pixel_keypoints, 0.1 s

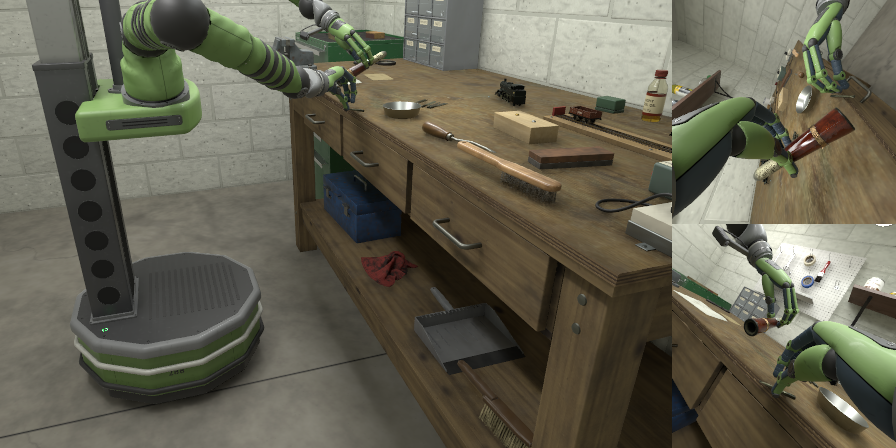R 32 -343 1494, 43 43 79, 44 -87 23, 9, tips 15 29 146, 24 54 144, 7 54 144. L 87 -485 1605, 61 72 33, -34 -14 93, 23, tips 15 -24 147, 23 -62 144, 6 -62 144. Camera 1230, -1 -91 -41

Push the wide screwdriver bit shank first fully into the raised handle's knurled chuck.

R487286499506329501510311500t500499500 L503211500526261496529259504t501477499i498517493m499510495
